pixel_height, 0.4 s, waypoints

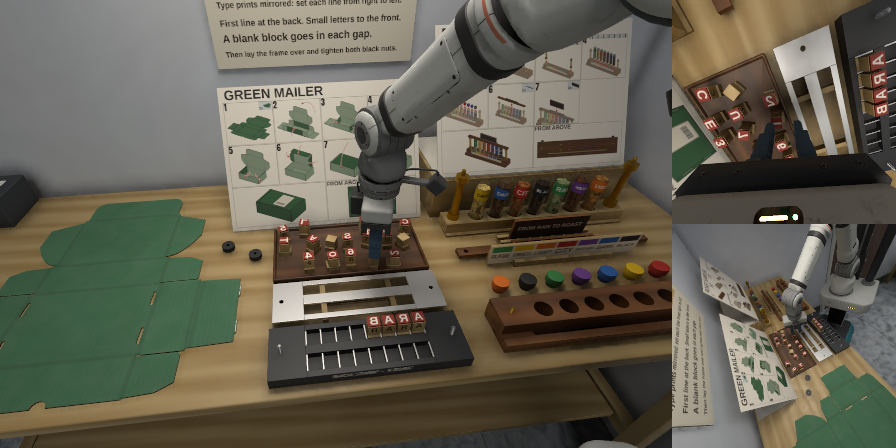R 66 449 486, 0 100 -1, -16 -1 -99, 27. Base. Camera 521, -1 63 77, 100 1 0

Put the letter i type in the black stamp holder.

R374242065501503501500 B500500500
